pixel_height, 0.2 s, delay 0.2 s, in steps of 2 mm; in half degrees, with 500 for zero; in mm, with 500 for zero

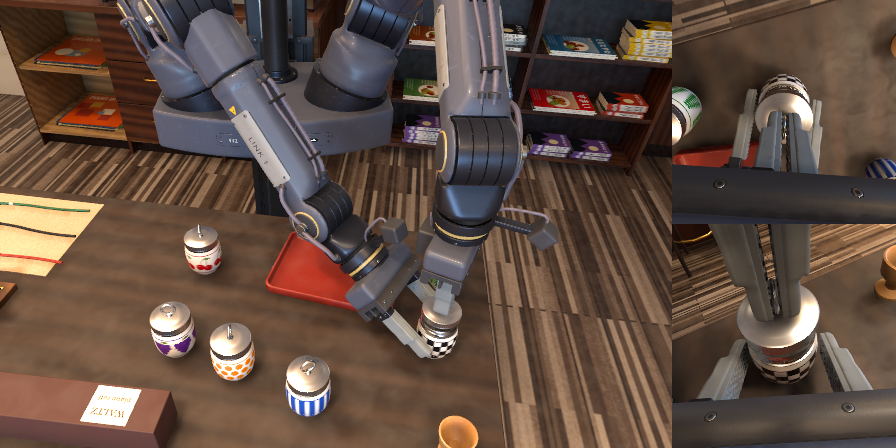R 146 557 454, 70 56 -45, -54 0 -84, 61. L 152 494 451, 0 100 0, -46 0 -89, 4. Camera 1371, 2 63 77, 100 -3 0

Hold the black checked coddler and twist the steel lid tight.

R431329407500500500483 L443300438500500500496
